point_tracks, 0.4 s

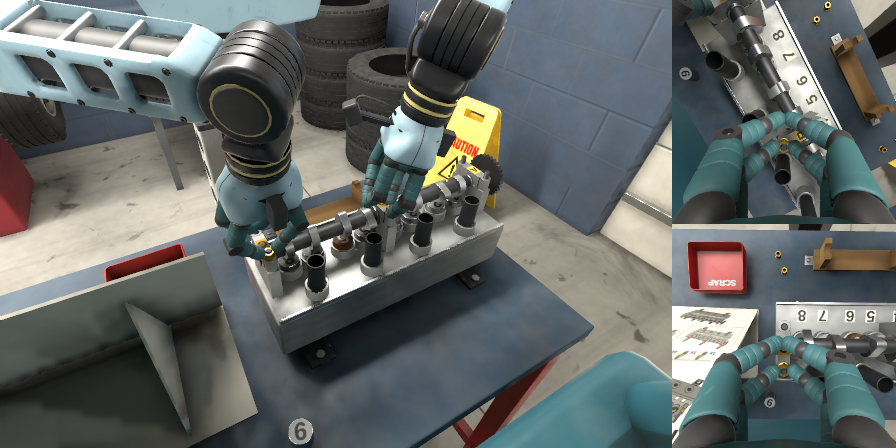R -91 15 460, -14 54 83, 87 -33 36, 0, tips 19 -7 129, 19 5 128, -19 12 131, -19 -12 130. L 62 -32 514, -29 71 64, 1 -66 75, 0, tips 19 7 129, 19 -6 128, -19 -12 131, -19 12 131. Base. Camera 509, 0 -75 -66
0: (258.4, 171.3, 0.361)
1: (253.8, 237.9, 0.456)
2: (269.0, 232.4, 0.464)
3: (0.019, -0.007, 0.129)
4: (0.019, 0.005, 0.128)
5: (-0.019, 0.012, 0.131)
6: (-0.019, -0.012, 0.130)
10: (416.5, 123.5, 0.438)
11: (378.9, 195.6, 0.522)
12: (380.0, 204.5, 0.507)
13: (0.019, 0.007, 0.129)
14: (0.019, -0.006, 0.128)
15: (-0.019, -0.012, 0.131)
16: (-0.019, 0.012, 0.131)
base: (0.000, 0.000, 0.000)

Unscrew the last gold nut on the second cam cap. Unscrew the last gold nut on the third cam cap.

0: (262.7, 169.8, 0.363)
1: (251.7, 240.5, 0.453)
2: (265.2, 232.8, 0.463)
3: (0.019, -0.011, 0.130)
4: (0.019, 0.009, 0.129)
5: (-0.019, 0.008, 0.129)
6: (-0.019, -0.009, 0.129)
10: (416.0, 120.9, 0.441)
11: (378.1, 196.4, 0.519)
12: (382.5, 205.2, 0.504)
13: (0.019, 0.011, 0.130)
14: (0.019, -0.011, 0.129)
15: (-0.019, -0.008, 0.130)
16: (-0.019, 0.009, 0.129)
